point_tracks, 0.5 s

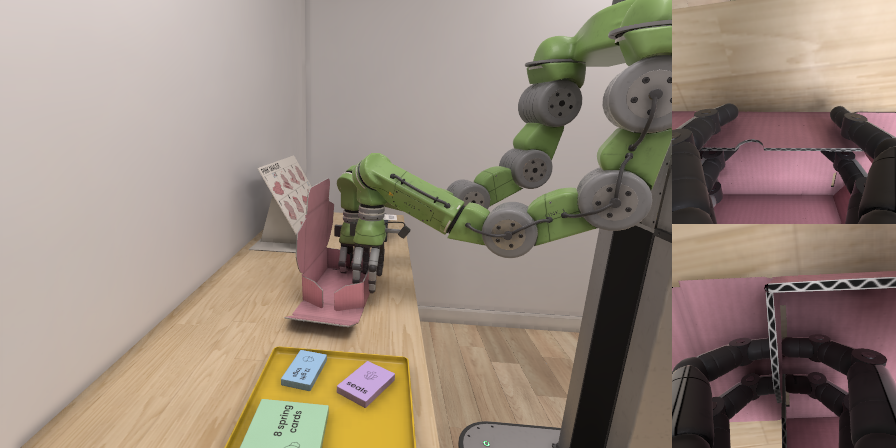R 47 136 1102, -1 97 26, -26 25 -93, 0, tips 18 -10 128, 18 5 127, -18 6 128, -18 -7 128. L 79 129 953, -2 96 27, -26 25 -93, 84, tips 18 50 147, 18 -50 147, -18 -53 148, -18 44 148. Base. Camera 418, 1 -96 -26
0: (352.7, 230.5, 1.071)
1: (352.5, 270.6, 1.111)
2: (350.9, 273.2, 1.092)
3: (0.018, -0.010, 0.128)
4: (0.018, 0.005, 0.127)
5: (-0.018, 0.006, 0.128)
6: (-0.018, -0.007, 0.128)
10: (369.7, 228.9, 0.921)
11: (363.3, 285.2, 0.905)
12: (371.3, 268.9, 1.001)
13: (0.018, 0.050, 0.147)
14: (0.018, -0.050, 0.147)
15: (-0.018, -0.053, 0.148)
16: (-0.018, 0.044, 0.148)
base: (0.000, 0.000, 0.000)

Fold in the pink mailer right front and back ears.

0: (353.0, 236.4, 1.076)
1: (353.3, 276.0, 1.117)
2: (351.8, 278.7, 1.098)
3: (0.018, 0.001, 0.123)
4: (0.018, -0.013, 0.118)
5: (-0.018, -0.012, 0.117)
6: (-0.018, 0.011, 0.117)
10: (375.8, 207.7, 0.905)
11: (362.9, 263.4, 0.892)
12: (371.0, 249.1, 0.989)
15: (-0.018, -0.050, 0.147)
16: (-0.018, 0.050, 0.146)
base: (0.000, 0.000, 0.001)
